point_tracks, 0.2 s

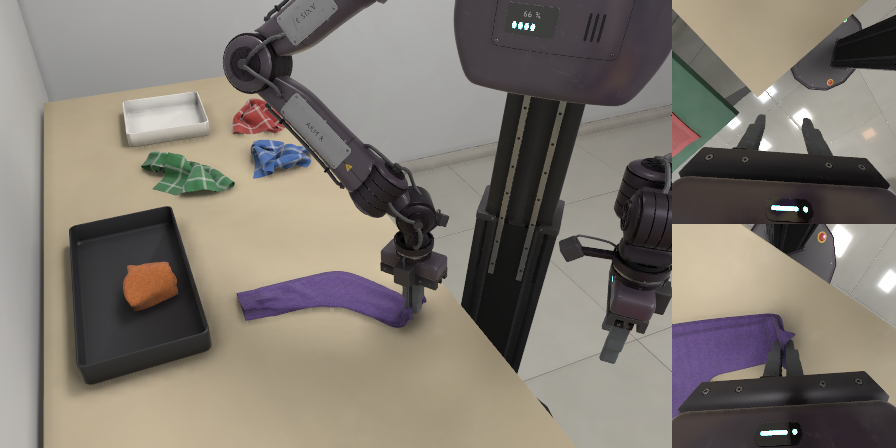R 145 150 1083, 7 82 56, 82 27 -50, 5. L 391 163 825, 0 80 60, 39 -55 74, 52. Base. Camera 803, 0 -80 -60
0: (412.6, 251.9, 1.015)
1: (406.3, 300.7, 1.089)
2: (418.3, 305.4, 1.077)
10: (635.0, 274.2, 0.753)
11: (610.3, 320.3, 0.852)
12: (608.3, 355.7, 0.798)
base: (0.000, 0.000, 0.000)

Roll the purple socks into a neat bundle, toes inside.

0: (397.4, 244.6, 1.028)
1: (401.0, 297.1, 1.092)
2: (412.8, 300.0, 1.077)
10: (634.8, 274.2, 0.754)
11: (610.3, 320.3, 0.852)
12: (608.2, 355.7, 0.798)
